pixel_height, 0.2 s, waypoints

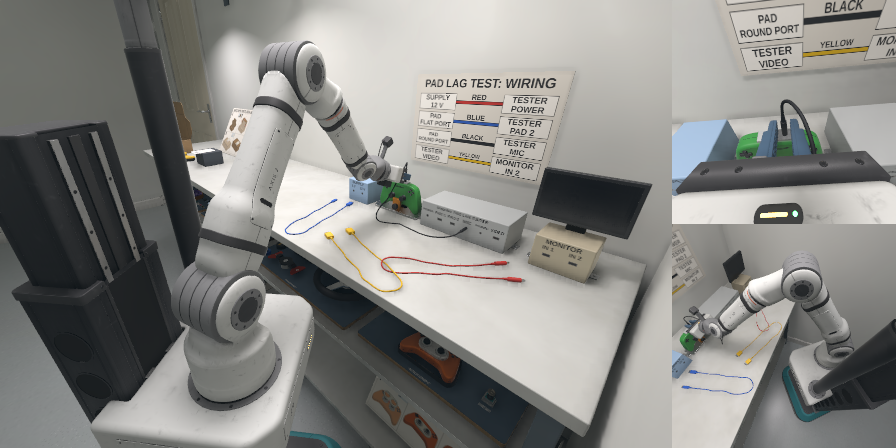R 223 301 993, 70 34 63, 67 0 -74, 17. Base. Camera 434, -1 43 90, 100 2 0

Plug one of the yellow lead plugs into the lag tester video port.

R401175135500500500500 B499500500
